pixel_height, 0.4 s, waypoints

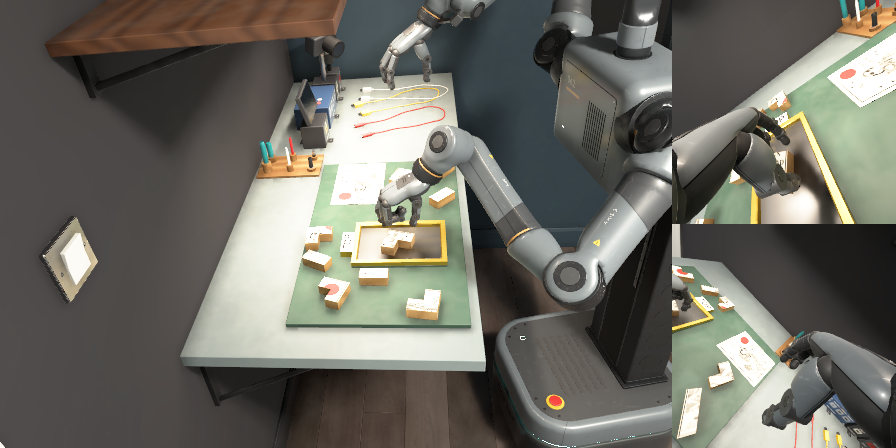R 114 575 1334, 1 100 0, -99 1 -12, 73, tips 17 2 124, 28 91 125, 6 92 125, -17 92 121. L 51 765 1007, -2 100 1, 100 2 3, 28, tips 16 -16 124, 26 -77 125, 6 -44 75, -13 -41 67. Camera 827, -7 60 80, 99 12 0

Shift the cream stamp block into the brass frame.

R408078252500500500501t500500500i500500500m500501500r500500500 L397222070500511499520t500513500i501487500m500500500r500500500
